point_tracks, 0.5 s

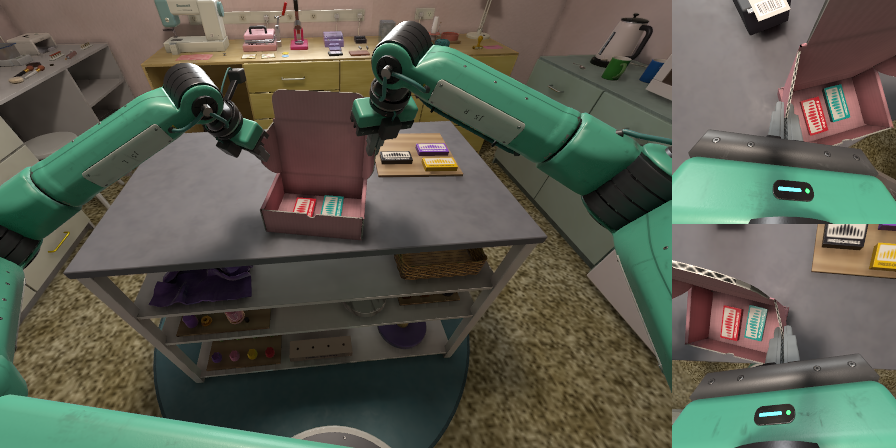R 80 -163 610, -9 42 90, 96 -21 19, 2. L -169 -158 646, 28 24 93, 86 36 -35, 2. Base. Head 7 46. Camera 1300, 0 -71 -71
0: (385.7, 102.9, 0.502)
1: (367.0, 148.5, 0.608)
2: (376.5, 147.0, 0.612)
10: (228.2, 124.4, 0.535)
11: (265.0, 155.4, 0.642)
12: (257.6, 152.7, 0.650)
base: (0.000, 0.000, 0.000)
head: (0.123, 0.799)

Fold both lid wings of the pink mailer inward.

0: (367.3, 108.2, 0.496)
1: (359.1, 150.0, 0.607)
2: (368.5, 150.3, 0.606)
10: (247.8, 132.4, 0.523)
11: (273.3, 157.8, 0.640)
12: (264.7, 156.9, 0.642)
